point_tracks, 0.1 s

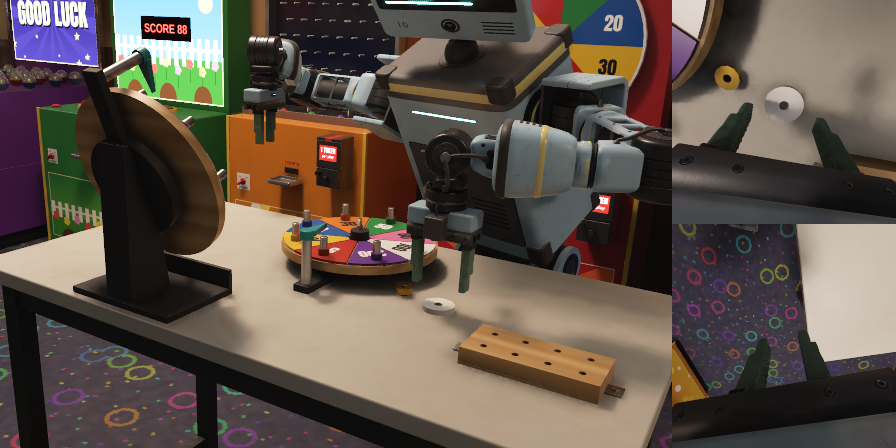R -174 -210 1731, -3 96 28, -49 23 -84, 34. L 170 90 1153, -3 96 28, 84 18 -51, 72. Base. Camera 1304, 3 -96 -29
0: (264.0, 87.3, 1.697)
1: (270.2, 135.6, 1.754)
2: (257.6, 138.5, 1.709)
10: (444.7, 206.8, 1.119)
11: (465.6, 284.2, 1.129)
12: (413.8, 272.0, 1.176)
base: (0.000, 0.000, 0.000)

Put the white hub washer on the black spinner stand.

0: (264.1, 87.4, 1.697)
1: (270.3, 135.7, 1.754)
2: (257.6, 138.6, 1.709)
10: (444.3, 211.7, 1.121)
11: (465.2, 288.9, 1.131)
12: (413.5, 276.5, 1.178)
